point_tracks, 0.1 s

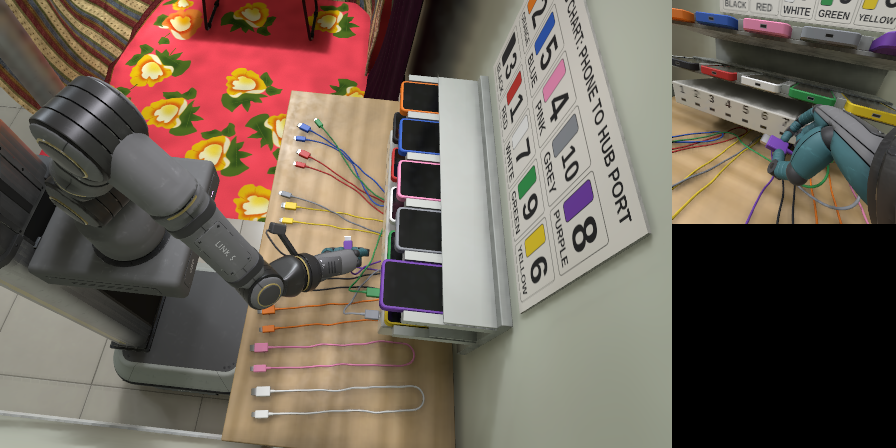R 27 50 801, 24 -16 96, 97 0 -24, 6, tips 14 25 91, 15 49 92, 5 37 53. Base. Camera 832, 4 -46 -89
0: (334.0, 265.2, 0.686)
1: (342.3, 248.8, 0.804)
2: (355.6, 249.1, 0.798)
3: (0.014, 0.025, 0.091)
4: (0.015, 0.049, 0.092)
5: (0.005, 0.037, 0.053)
base: (0.000, 0.000, 0.000)

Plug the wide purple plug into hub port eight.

0: (332.1, 265.7, 0.690)
1: (351.6, 253.4, 0.804)
2: (361.2, 256.4, 0.797)
3: (0.015, 0.036, 0.085)
4: (0.017, 0.038, 0.086)
